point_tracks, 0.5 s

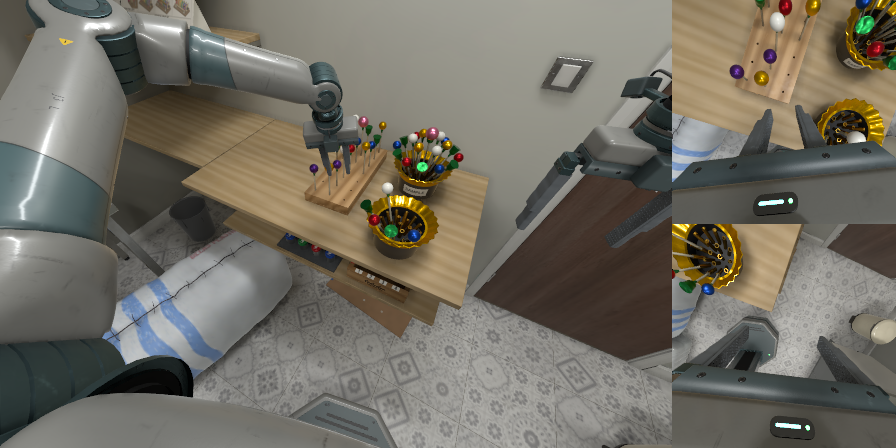R 395 9 420, 0 66 75, 96 21 -19, 128. L 7 -160 723, 13 43 89, 99 -7 -12, 43. Base. Camera 645, 0 -67 -75
0: (630.6, 169.9, 0.330)
1: (519.5, 219.1, 0.433)
2: (618.4, 237.6, 0.406)
10: (331.5, 138.3, 0.616)
11: (348.1, 167.5, 0.719)
12: (327.0, 169.5, 0.726)
base: (0.000, 0.000, 0.000)

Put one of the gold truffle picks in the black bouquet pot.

0: (630.5, 169.9, 0.330)
1: (519.5, 219.0, 0.434)
2: (618.2, 237.6, 0.406)
10: (326.1, 123.2, 0.676)
11: (337.5, 155.4, 0.780)
12: (317.8, 155.2, 0.781)
